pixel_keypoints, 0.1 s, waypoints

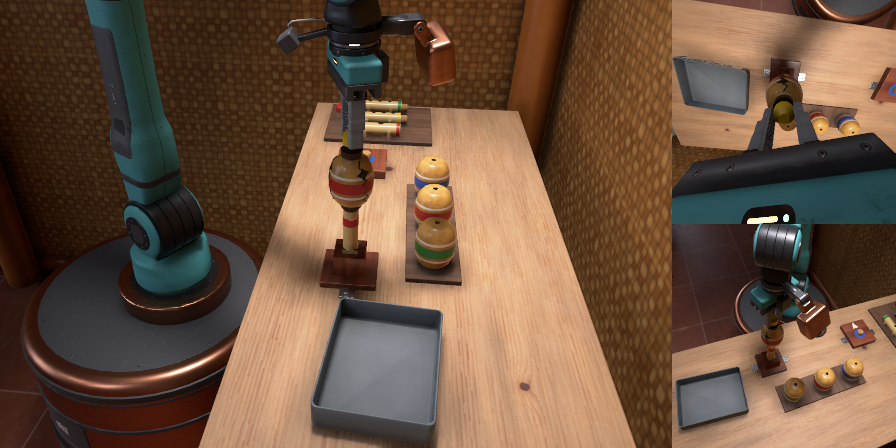R 23 -127 835, 0 83 56, -23 -54 81, 27. Camera 616, 0 -83 -56

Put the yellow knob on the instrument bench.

R516241499520369517510363484
